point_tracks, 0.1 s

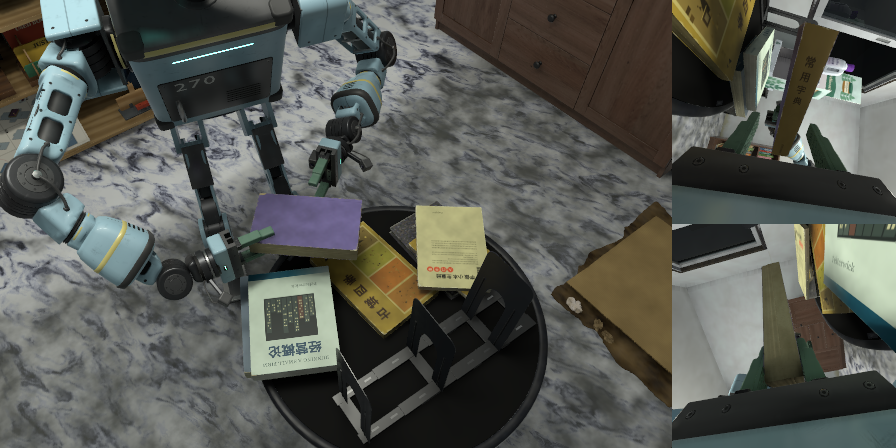R -141 32 1176, 89 -38 27, 2 61 79, 36. L -47 -72 1271, -32 76 -56, -3 -60 -80, 66. Base. Camera 1100, -3 -60 -80
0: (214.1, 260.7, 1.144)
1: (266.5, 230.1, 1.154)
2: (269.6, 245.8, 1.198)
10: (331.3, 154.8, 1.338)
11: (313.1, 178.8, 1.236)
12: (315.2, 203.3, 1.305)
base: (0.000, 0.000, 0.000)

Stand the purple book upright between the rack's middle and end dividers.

0: (214.3, 260.5, 1.144)
1: (267.4, 234.4, 1.166)
2: (268.7, 239.9, 1.182)
10: (331.2, 154.6, 1.338)
11: (313.0, 178.6, 1.236)
12: (315.2, 203.1, 1.305)
